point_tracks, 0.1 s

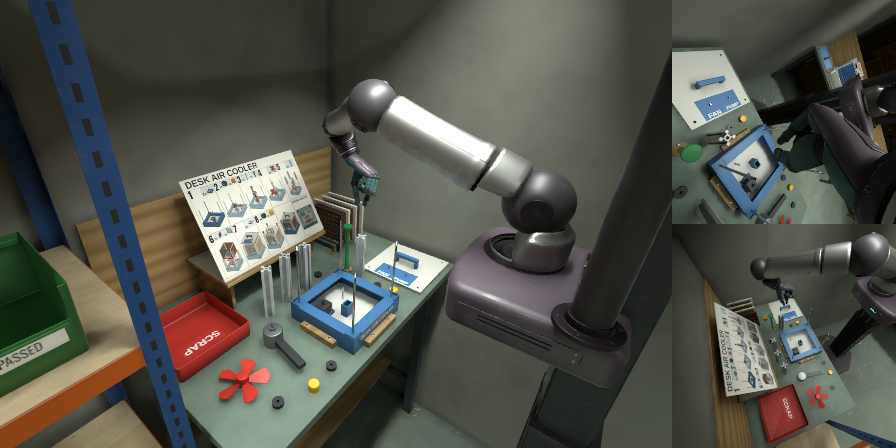R 78 -69 1072, -16 96 22, 95 21 -22, 0, tips 15 35 124, 17 56 127, 6 44 70, -10 41 62, -22 40 56. Base. Camera 735, 1 -89 -46
0: (368.4, 159.8, 1.046)
1: (357.8, 199.2, 1.074)
2: (364.4, 200.6, 1.070)
3: (0.015, 0.035, 0.124)
4: (0.017, 0.056, 0.127)
5: (0.006, 0.044, 0.070)
6: (-0.010, 0.041, 0.062)
7: (-0.022, 0.040, 0.056)
base: (0.000, 0.000, 0.000)

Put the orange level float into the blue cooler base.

0: (373.6, 152.6, 1.078)
1: (354.9, 188.1, 1.117)
2: (368.6, 193.2, 1.090)
3: (0.015, 0.014, 0.124)
4: (0.015, 0.079, 0.126)
5: (0.006, 0.044, 0.074)
6: (-0.010, 0.040, 0.066)
7: (-0.021, 0.039, 0.059)
